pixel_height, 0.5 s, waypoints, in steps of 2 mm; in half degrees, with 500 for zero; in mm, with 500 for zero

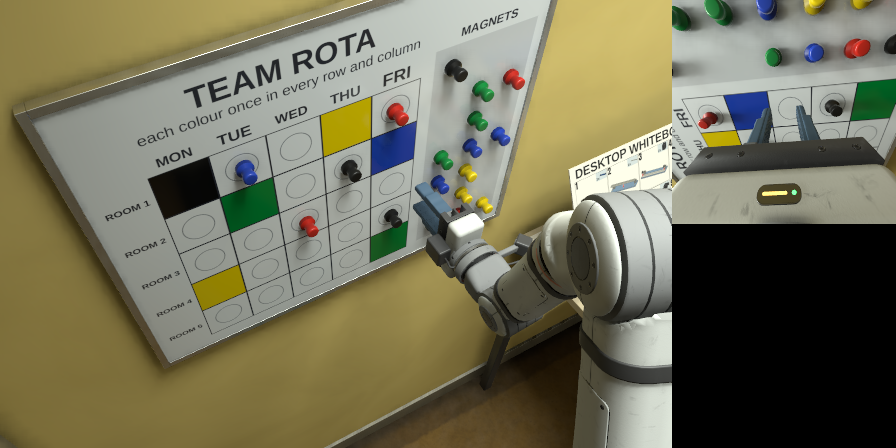R 111 724 630, -46 0 89, -1 100 -1, 35. Camera 1880, -3 78 63, 100 4 0

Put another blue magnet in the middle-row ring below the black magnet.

R486164583500500500500
